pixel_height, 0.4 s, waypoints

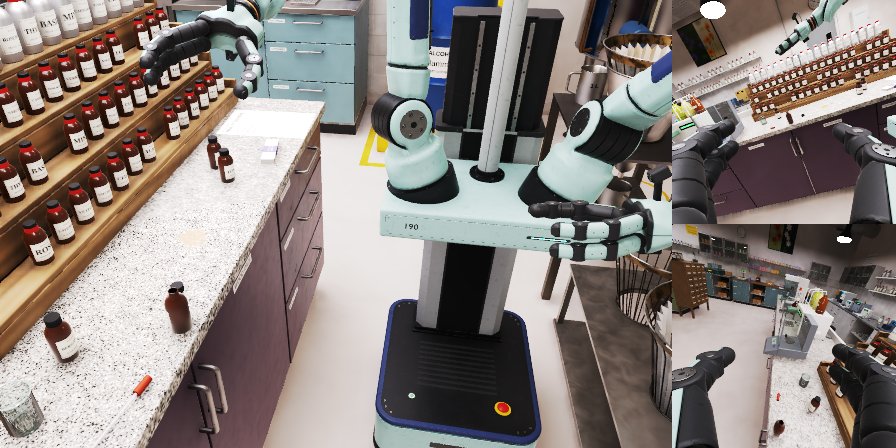R -217 263 794, -27 27 -93, -96 -15 23, 127, tips 0 -76 177, 15 73 179, -15 73 179. L 323 450 656, -99 9 13, 15 29 95, 127, tips 0 76 177, 15 -74 178, -15 -74 178. Camera 722, -1 56 83, 100 1 0

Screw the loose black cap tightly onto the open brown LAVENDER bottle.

R183105409530491515475t500511499i500483499m500483499 L502231252502497496475t500490500i500518500m500518500
